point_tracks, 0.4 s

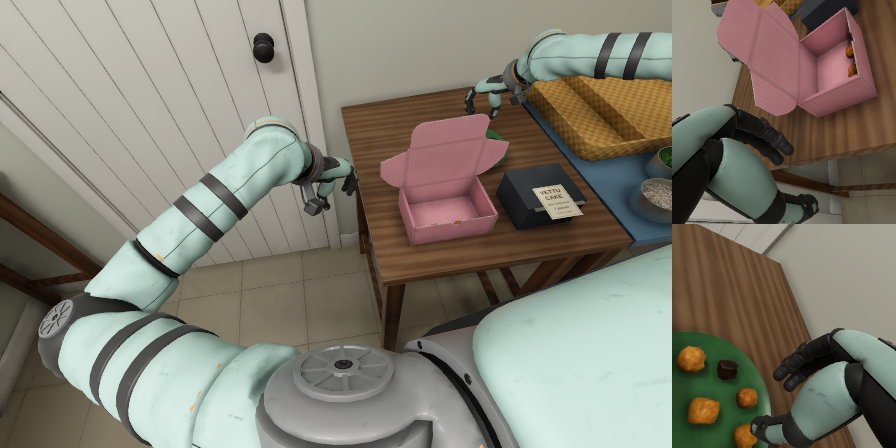R 354 -269 811, 13 55 82, -66 -57 48, 36, tips 13 15 104, 18 64 105, 3 64 106. L 3 -50 614, 4 55 84, -74 58 -35, 40, tips 12 -13 104, 18 -65 105, 4 -66 105. Base. Camera 614, -9 -59 -80
0: (491.8, 67.8, 0.712)
1: (488.9, 118.4, 0.797)
2: (469.1, 109.1, 0.824)
3: (0.013, 0.015, 0.104)
4: (0.018, 0.064, 0.105)
5: (0.003, 0.064, 0.106)
10: (334.0, 149.3, 0.514)
11: (324.6, 205.4, 0.604)
12: (348.0, 187.7, 0.625)
13: (0.012, -0.013, 0.104)
14: (0.018, -0.065, 0.105)
15: (0.004, -0.066, 0.105)
base: (0.000, 0.000, 0.000)

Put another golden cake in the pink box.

0: (480.4, 69.0, 0.741)
1: (479.5, 117.9, 0.825)
2: (461.5, 108.5, 0.854)
5: (0.003, 0.064, 0.105)
10: (333.8, 149.4, 0.514)
11: (324.5, 205.5, 0.604)
12: (347.9, 187.7, 0.625)
14: (0.018, -0.066, 0.105)
